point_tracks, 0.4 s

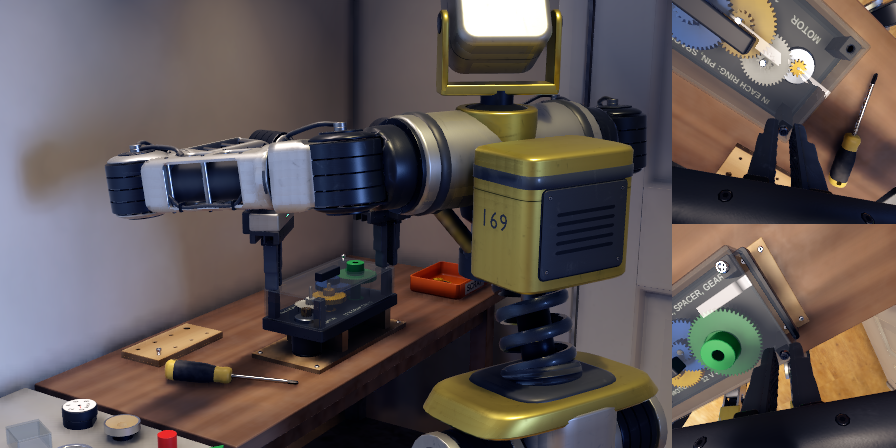R 86 59 1761, 0 97 24, 78 -15 60, 13. L -100 89 1642, 0 97 24, -17 23 -96, 13. Base. Camera 600, 0 -97 -24
0: (386.0, 188.8, 1.733)
1: (378.1, 259.2, 1.751)
2: (392.5, 256.0, 1.771)
10: (271.0, 205.4, 1.614)
11: (270.1, 281.9, 1.626)
12: (274.8, 276.0, 1.658)
base: (0.000, 0.000, 0.000)

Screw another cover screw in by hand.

0: (386.1, 188.8, 1.733)
1: (384.0, 259.4, 1.751)
2: (386.8, 256.0, 1.772)
10: (271.3, 205.2, 1.614)
11: (275.1, 280.4, 1.634)
12: (270.1, 277.1, 1.651)
